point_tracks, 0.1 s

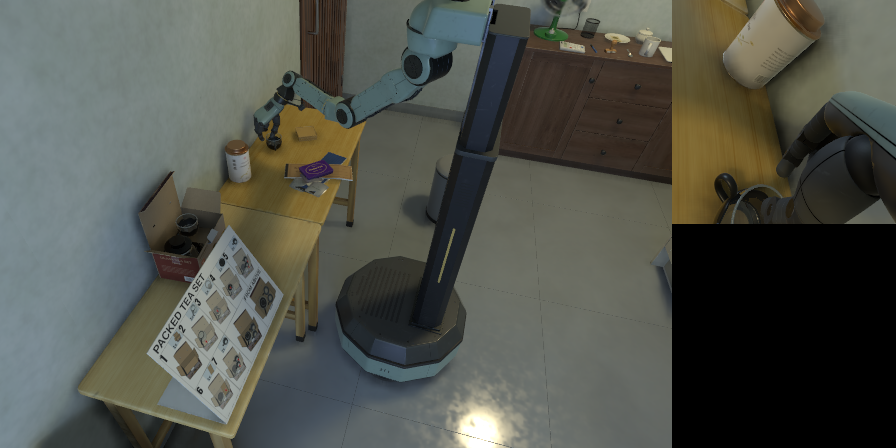R -296 -378 1979, -14 62 77, -83 36 -43, 13, tips 20 34 149, 21 79 150, 8 53 90, -13 49 80. Base. Camera 1881, 4 -73 -68
0: (266.8, 112.7, 1.886)
1: (269.6, 134.1, 1.986)
2: (262.7, 136.2, 1.972)
3: (0.020, 0.034, 0.149)
4: (0.021, 0.079, 0.150)
5: (0.008, 0.053, 0.090)
6: (-0.013, 0.049, 0.080)
base: (0.000, 0.000, 0.000)

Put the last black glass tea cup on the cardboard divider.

0: (267.2, 116.5, 1.898)
1: (269.8, 137.5, 1.998)
2: (263.1, 139.6, 1.984)
